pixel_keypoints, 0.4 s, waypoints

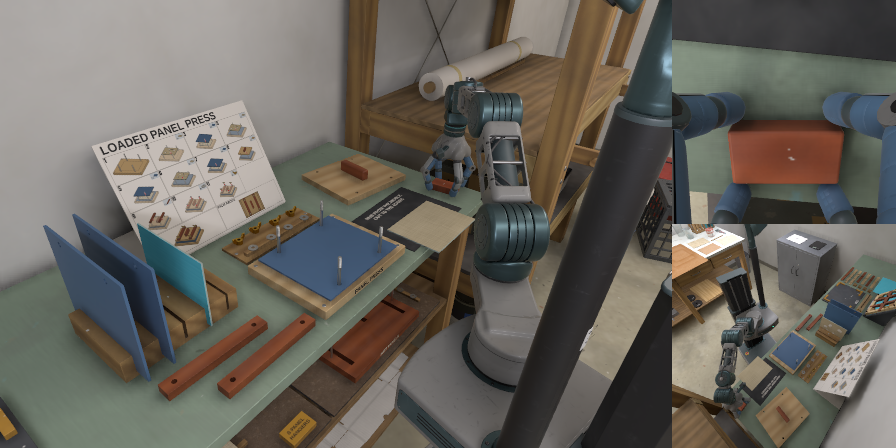R 331 -122 1399, -2 84 54, -22 -53 82, 83, tips 0 -51 157, 51 0 157, 0 51 157, -51 0 157. Base. Camera 666, 2 -84 -54

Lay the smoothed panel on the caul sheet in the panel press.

R616364485614428497605414475t500521500i479500500m500480500r521500500 B500500500
